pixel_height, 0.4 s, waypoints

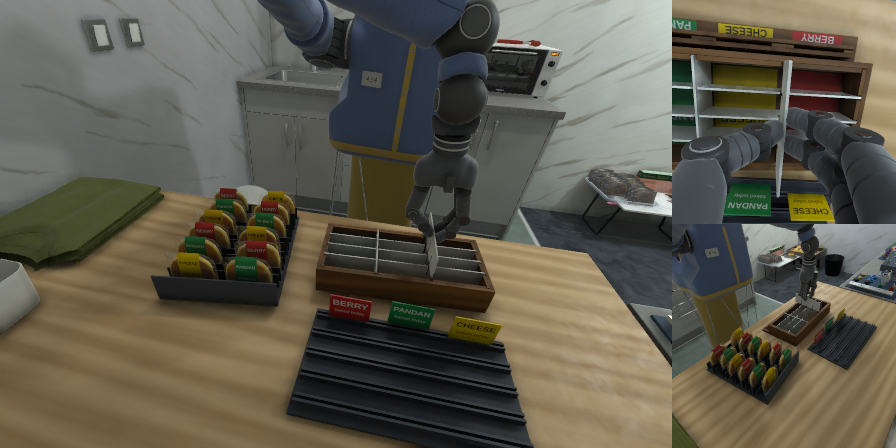R 223 370 526, 9 99 6, 99 -8 -13, 0, tips 0 -10 176, 15 9 178, -15 9 178. Base. Camera 503, 3 57 82, 100 -5 0

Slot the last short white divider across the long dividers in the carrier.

R432233121500499500501t500520490i500485493m500485493 B500500500
